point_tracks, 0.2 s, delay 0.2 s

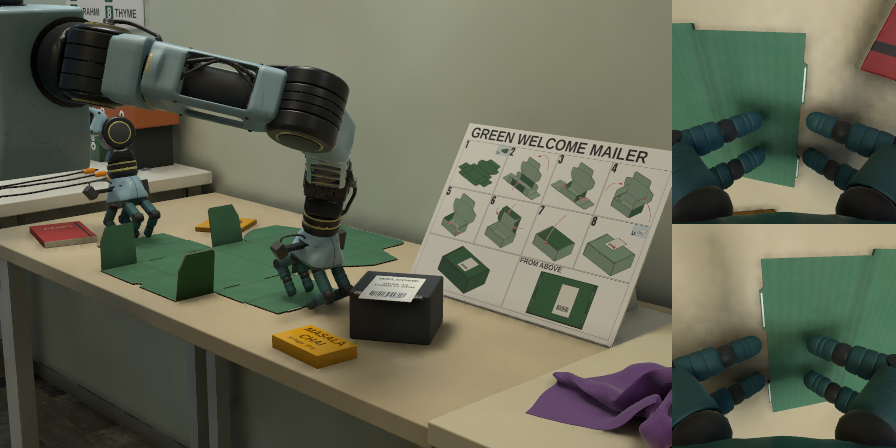R -44 130 1721, -14 91 39, -65 -38 66, 33, tips 19 -24 109, 19 25 109, -19 25 110, -19 -24 109. L -402 38 2120, 16 99 6, -64 6 77, 33, tips 19 24 109, 19 -24 109, -19 -24 109, -19 24 109. Base. Camera 524, -1 -97 -23
0: (318.0, 236.4, 1.674)
1: (318.4, 310.4, 1.703)
2: (297.7, 296.1, 1.739)
3: (0.019, -0.024, 0.109)
4: (0.019, 0.025, 0.109)
5: (-0.019, 0.025, 0.110)
6: (-0.019, -0.024, 0.109)
10: (123.9, 182.7, 2.113)
11: (127.6, 242.4, 2.141)
12: (140.6, 241.3, 2.100)
13: (0.019, 0.024, 0.109)
14: (0.019, -0.024, 0.109)
15: (-0.019, -0.024, 0.109)
16: (-0.019, 0.024, 0.109)
base: (0.000, 0.000, 0.000)

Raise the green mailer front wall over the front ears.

0: (312.0, 237.4, 1.685)
1: (312.6, 310.9, 1.714)
2: (292.1, 296.6, 1.750)
3: (0.019, -0.025, 0.110)
4: (0.019, 0.026, 0.110)
5: (-0.019, 0.026, 0.110)
6: (-0.019, -0.025, 0.110)
10: (127.7, 186.0, 2.103)
11: (131.3, 246.0, 2.131)
12: (144.6, 245.0, 2.090)
13: (0.019, 0.025, 0.110)
14: (0.019, -0.025, 0.109)
15: (-0.019, -0.025, 0.109)
16: (-0.019, 0.026, 0.109)
